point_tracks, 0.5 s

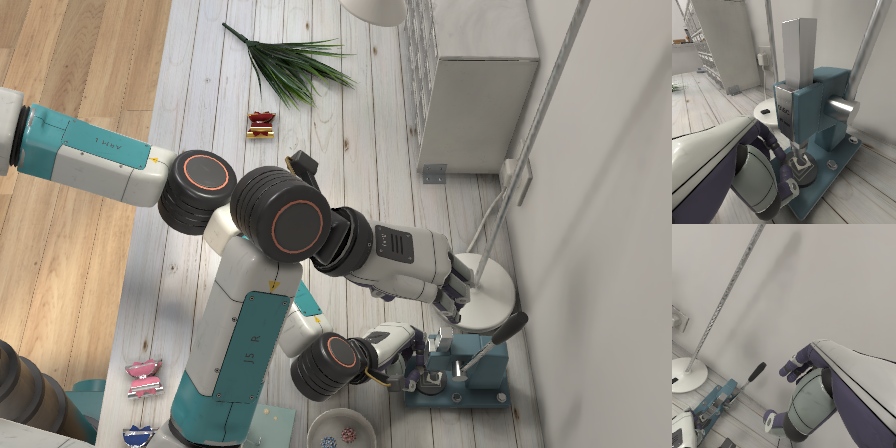R 89 70 777, 18 54 82, 98 -11 -14, 50, tips 15 15 122, 21 80 123, 4 80 123, -13 81 119, -28 82 106. L 129 230 1123, 49 63 60, -36 78 -52, 0, tips 18 -35 105, 20 -58 104, 7 -33 79, -8 -29 71, -17 -31 63. Camera 1091, 3 -55 -83
0: (406.6, 228.8, 0.678)
1: (385.4, 291.0, 0.782)
2: (450.2, 284.6, 0.772)
3: (0.015, 0.015, 0.122)
4: (0.021, 0.080, 0.123)
5: (0.004, 0.080, 0.123)
6: (-0.013, 0.081, 0.119)
7: (-0.028, 0.082, 0.106)
10: (383.4, 328.7, 1.050)
11: (415.9, 375.9, 1.117)
12: (419.7, 364.6, 1.128)
13: (0.018, -0.035, 0.105)
14: (0.020, -0.058, 0.104)
15: (0.007, -0.033, 0.079)
16: (-0.008, -0.029, 0.071)
17: (-0.017, -0.031, 0.063)

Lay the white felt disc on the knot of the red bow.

0: (407.4, 228.7, 0.678)
1: (386.1, 290.9, 0.782)
2: (450.9, 284.5, 0.772)
3: (0.015, 0.016, 0.122)
10: (376.9, 327.4, 1.046)
11: (409.9, 374.9, 1.114)
12: (413.8, 363.5, 1.124)
13: (0.018, -0.037, 0.102)
14: (0.020, -0.054, 0.101)
16: (-0.008, -0.029, 0.070)
17: (-0.017, -0.030, 0.064)
